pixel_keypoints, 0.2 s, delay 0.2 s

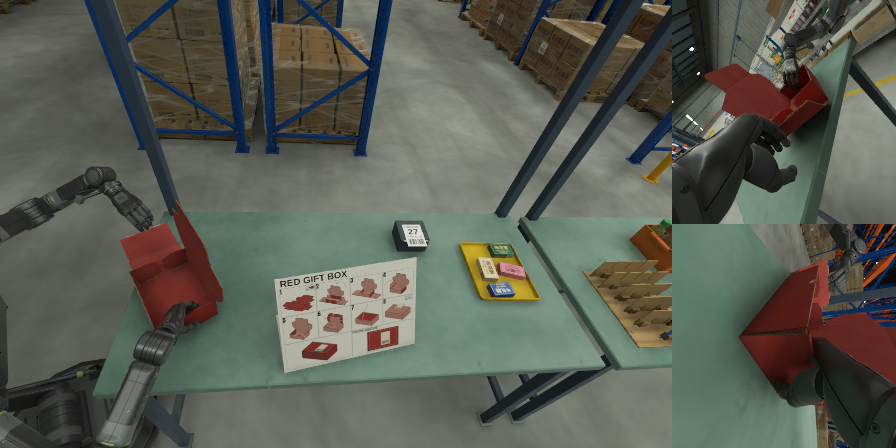R -442 305 1034, 39 29 87, -60 -64 48, 3, tips 15 38 124, 19 57 123, 3 57 125, -12 58 121, -28 59 109. L -711 11 1209, 33 75 58, -67 -25 70, 29, tips 15 -25 124, 21 -69 125, 4 -70 125, -12 -69 122, -28 -72 109. Base. Camera 1014, 9 -70 -71

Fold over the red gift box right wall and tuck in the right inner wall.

R326643503360647505358641500t506537479i501486494m501487494r501494498l501498499 L284465500304501501308506501t500500500i500501500m500500500r500500500l500500500 B500500500
